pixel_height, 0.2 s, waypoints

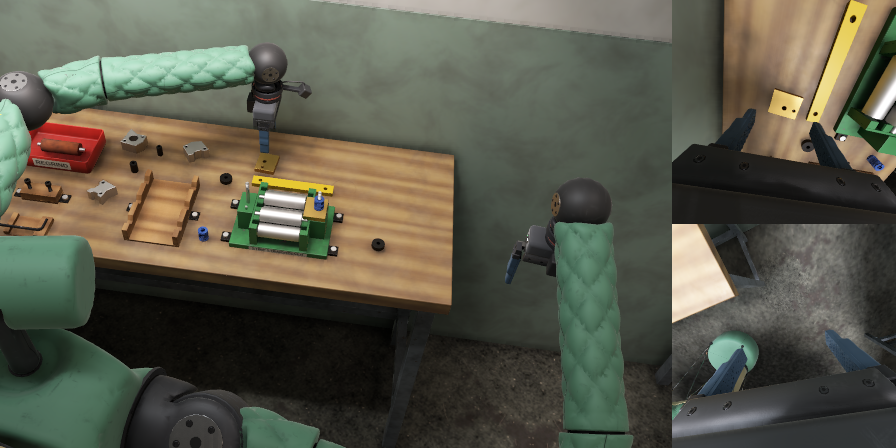R 429 992 731, 0 100 0, 97 0 -25, 110. L -95 1133 1242, 0 100 -1, -12 -1 -99, 76. Base. Camera 1228, 4 76 65, 100 -6 0

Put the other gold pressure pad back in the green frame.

R542283235500500500500 L265140069500500500500 B500500500
